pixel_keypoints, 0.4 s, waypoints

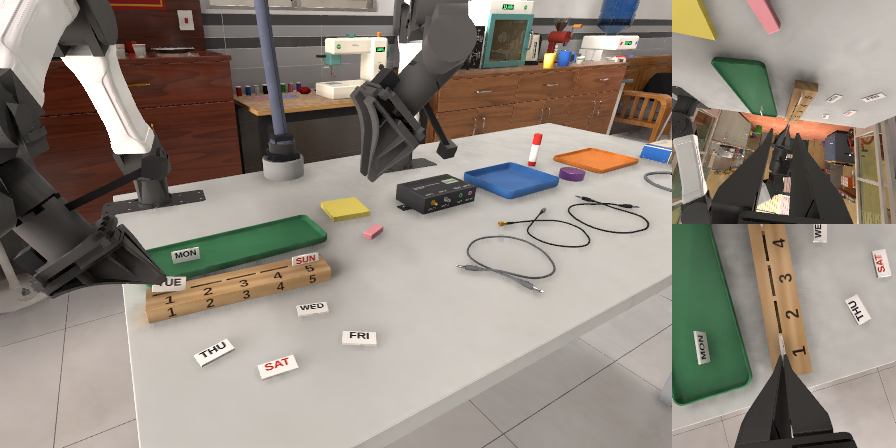R -228 65 499, 46 75 47, 38 31 -87, 2. L 53 -79 587, -69 72 10, 32 42 -85, 25. Camera 1109, 0 -89 -45

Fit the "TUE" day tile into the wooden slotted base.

R251472482323572493323583502 L590332500
